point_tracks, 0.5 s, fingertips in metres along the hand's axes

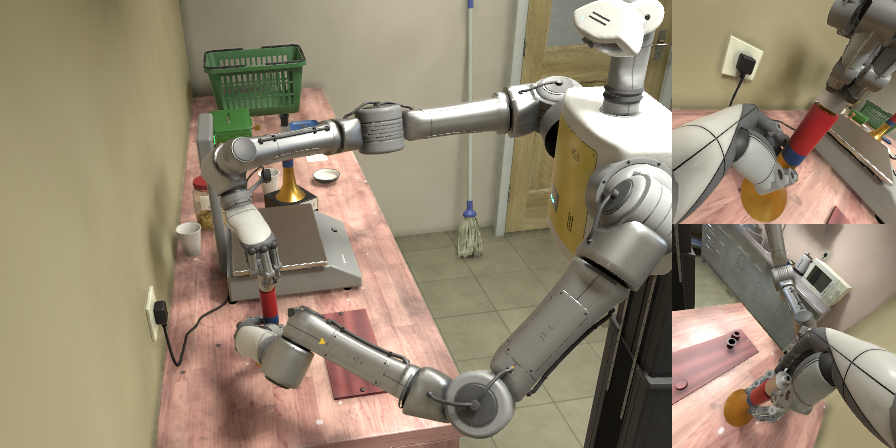R -144 102 1305, 5 86 51, 51 42 -76, 24, tips 15 29 134, 26 69 136, 7 69 136, -11 43 71. L -143 218 1371, 24 -3 97, 97 9 -23, 23, tips 14 -25 134, 25 -64 136, 6 -66 135, -11 -64 131. Base. Camera 941, -4 -87 -49
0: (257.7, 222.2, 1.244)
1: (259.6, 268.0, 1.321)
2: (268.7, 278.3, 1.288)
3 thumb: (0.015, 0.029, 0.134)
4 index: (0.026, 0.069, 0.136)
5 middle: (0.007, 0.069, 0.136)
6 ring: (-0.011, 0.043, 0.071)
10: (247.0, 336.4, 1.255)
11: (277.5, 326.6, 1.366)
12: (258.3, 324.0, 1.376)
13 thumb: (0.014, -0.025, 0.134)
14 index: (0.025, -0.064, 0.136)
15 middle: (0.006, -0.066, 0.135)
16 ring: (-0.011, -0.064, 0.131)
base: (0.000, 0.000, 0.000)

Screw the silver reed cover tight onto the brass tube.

0: (258.5, 221.7, 1.245)
1: (266.5, 268.7, 1.318)
2: (263.4, 276.2, 1.296)
3 thumb: (0.017, 0.048, 0.128)
4 index: (0.024, 0.060, 0.133)
5 middle: (0.006, 0.061, 0.132)
6 ring: (-0.011, 0.043, 0.066)
10: (246.9, 336.5, 1.256)
11: (274.1, 326.1, 1.369)
12: (261.4, 324.4, 1.375)
13 thumb: (0.009, -0.056, 0.124)
14 index: (0.023, -0.049, 0.130)
15 middle: (0.006, -0.057, 0.131)
16 ring: (-0.011, -0.060, 0.130)
